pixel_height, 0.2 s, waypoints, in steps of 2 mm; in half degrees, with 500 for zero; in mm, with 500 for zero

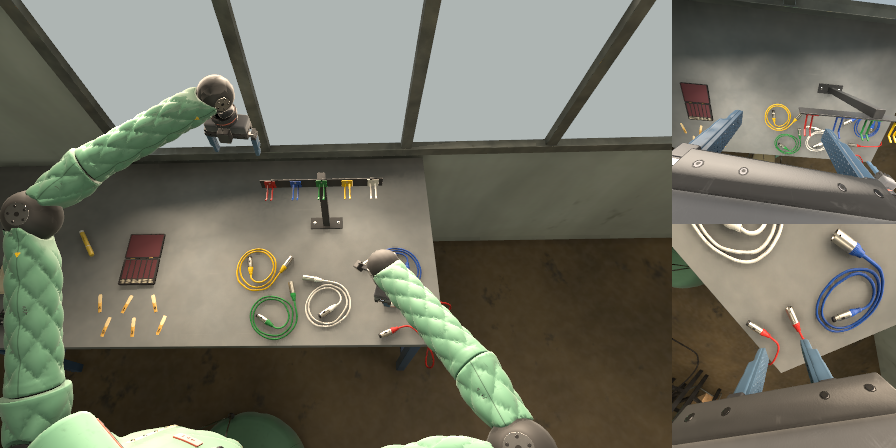R 119 1201 392, 14 99 -5, 29 1 96, 46. L -314 918 736, 0 100 0, 99 0 -14, 110. Camera 1363, -3 88 47, 100 4 0

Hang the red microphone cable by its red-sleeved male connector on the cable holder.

R388295059501482498500 L236148223500500500500
